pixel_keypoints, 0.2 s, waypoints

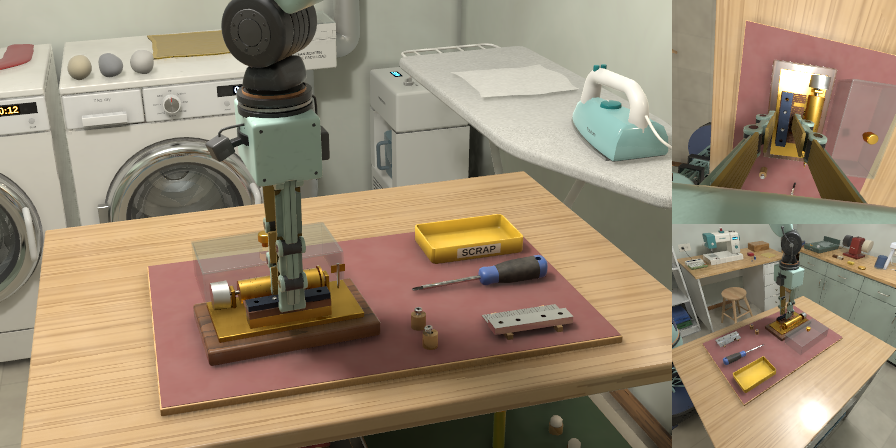R -63 79 1194, 4 91 41, -28 -39 88, 34. Camera 652, -3 -91 -41

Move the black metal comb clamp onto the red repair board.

R445462500453594513449584488
